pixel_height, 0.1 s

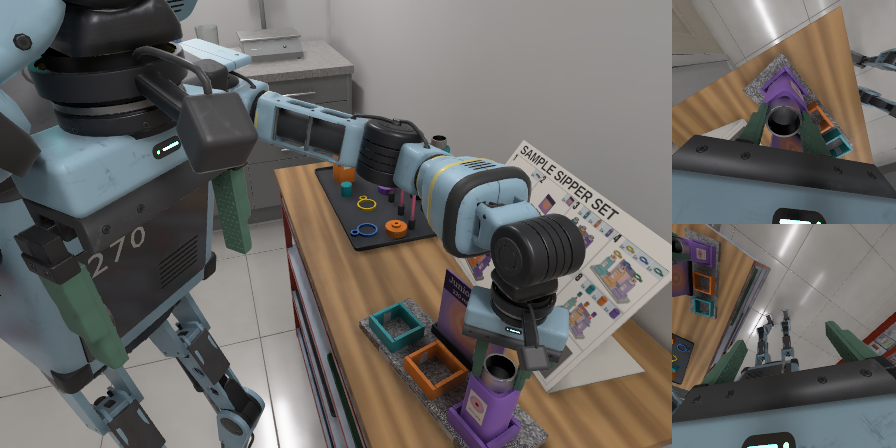R -112 200 218, 0 100 0, -47 0 -88, 110. L 207 499 357, 0 100 -1, -91 0 41, 43. Base. Camera 658, -1 57 82, 100 2 0

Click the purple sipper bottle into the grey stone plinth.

R180282458 L498370161500500501490 B500500500
